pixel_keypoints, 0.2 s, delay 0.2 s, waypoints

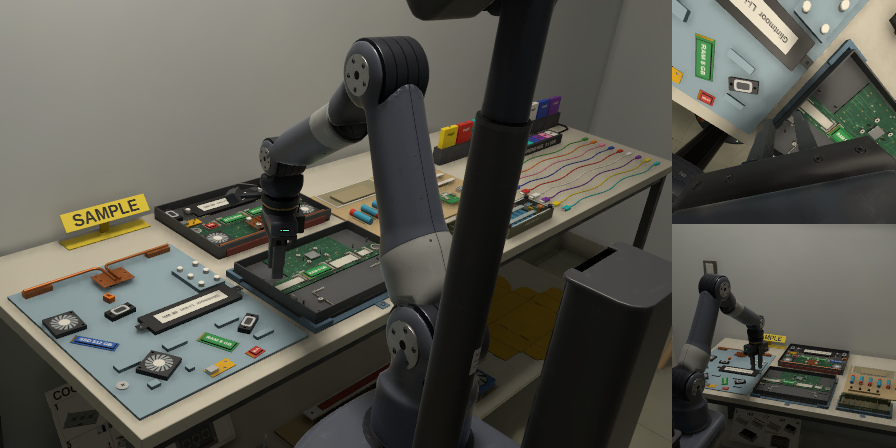R -113 80 1438, -10 89 44, -24 -45 86, 29. Base. Camera 809, 10 -89 -44

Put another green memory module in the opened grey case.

R399508431389611427402587439 B500500500
